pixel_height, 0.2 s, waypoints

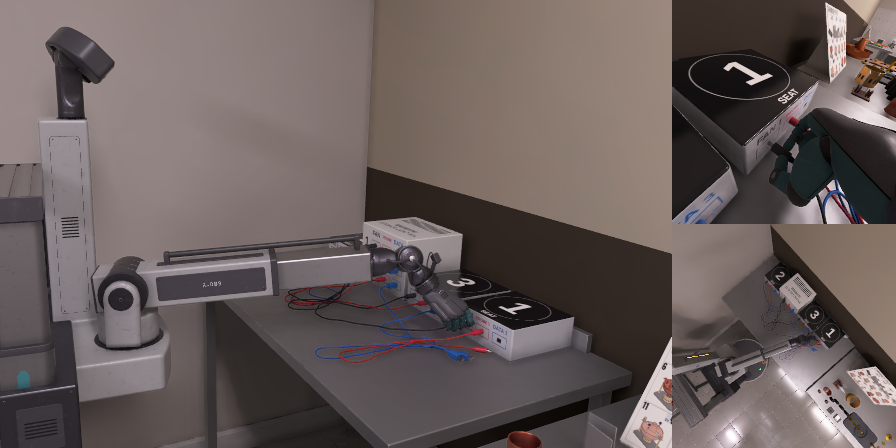R 339 654 1570, 26 91 32, 70 5 -71, 0, tips 19 36 104, 19 59 104, 7 32 69, -8 29 64, -17 31 56. Base. Camera 683, 1 24 97, 100 -3 0

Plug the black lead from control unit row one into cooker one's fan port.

R458327029500500500500t499506497i502493497m500500501r499500499l501500501
